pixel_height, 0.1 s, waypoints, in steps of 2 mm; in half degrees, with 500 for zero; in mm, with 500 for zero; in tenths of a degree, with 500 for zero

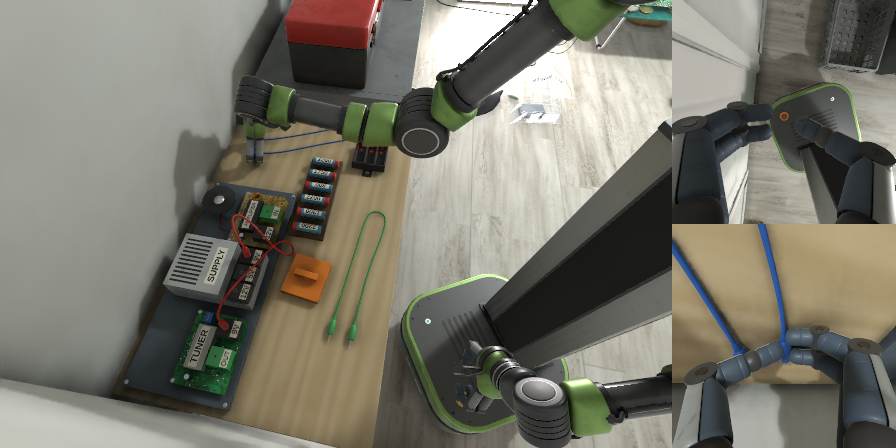R -232 733 655, -20 98 -9, 8 -7 -99, 2, tips 0 -9 126, 12 10 130, -12 11 131. L 245 843 117, -26 97 3, 13 0 99, 21, tips 0 19 130, 12 -19 130, -12 -19 130. Base. Camera 1585, -2 86 51, 100 3 0

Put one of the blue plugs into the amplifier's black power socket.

R254151431501501500498t500517487i500484490m500482488 L461378371501499502501t500501500i500500500m500500500
